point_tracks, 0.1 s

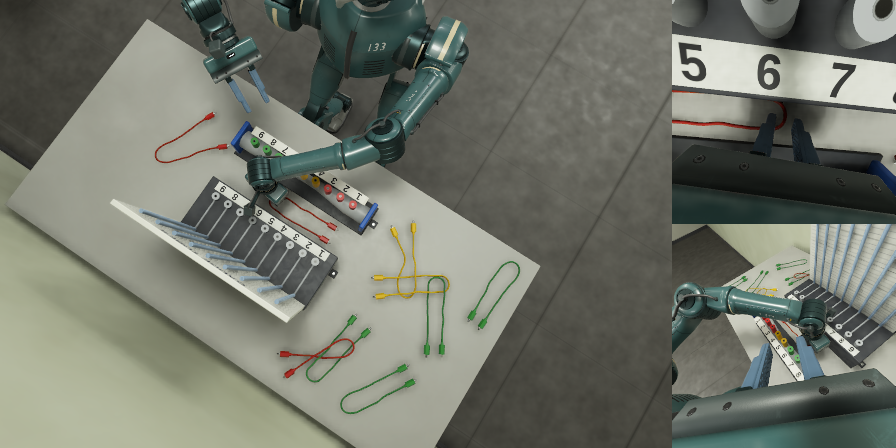R -175 -266 903, 40 76 52, -87 50 -6, 34. L -186 -84 1185, -4 18 98, -77 -63 9, 23. Base. Camera 1187, 0 -13 -99
0: (225.3, 47.4, 0.841)
1: (265.6, 95.1, 0.904)
2: (243.8, 107.0, 0.901)
10: (264.8, 182.2, 1.067)
11: (264.6, 189.0, 1.187)
12: (276.0, 198.4, 1.183)
base: (0.000, 0.000, 0.000)

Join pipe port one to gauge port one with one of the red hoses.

0: (225.3, 47.4, 0.841)
1: (265.7, 95.1, 0.904)
2: (243.9, 107.0, 0.901)
10: (265.4, 183.7, 1.080)
11: (265.2, 190.4, 1.200)
12: (276.5, 199.7, 1.196)
